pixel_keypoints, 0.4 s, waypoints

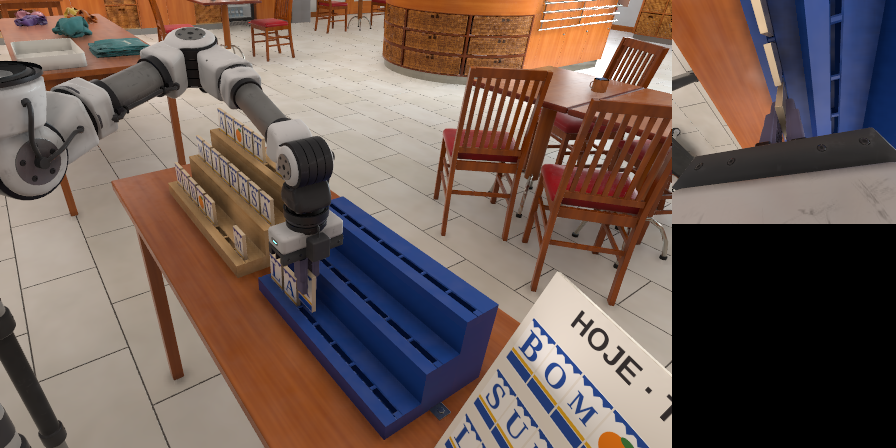R -49 101 774, -2 85 52, 82 -28 49, 7. Base. Camera 592, 2 -85 -52

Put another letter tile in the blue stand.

R470527525465616525476609520
